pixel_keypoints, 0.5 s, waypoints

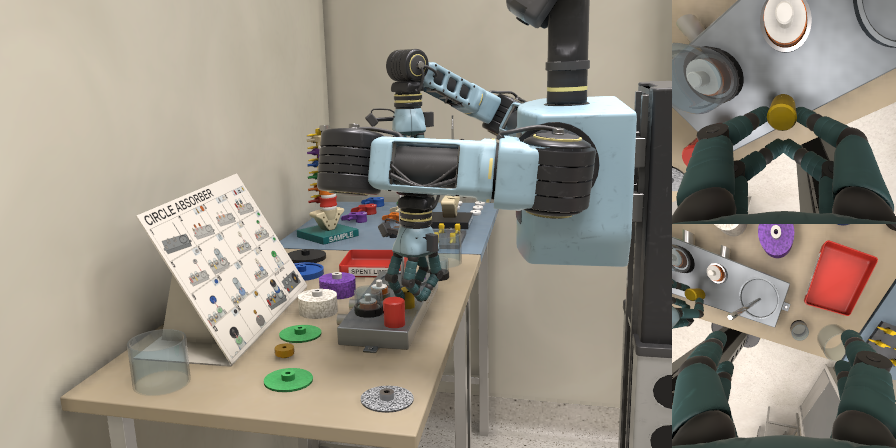R 159 -115 1503, 5 97 23, -6 -23 97, 112, tips 19 -66 131, 19 66 131, -19 66 131, -19 -66 131. L 149 132 1318, 2 97 22, 75 -16 64, 20, tips 19 16 129, 19 -20 131, -19 -5 126, -19 4 126. Base. Camera 506, -5 -97 -23

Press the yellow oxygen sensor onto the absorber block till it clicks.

R570335501t500500500i500500500m500500500r500500500 L577508500582597496572602503t500471485i500545471m500528480r500473480 B500500500
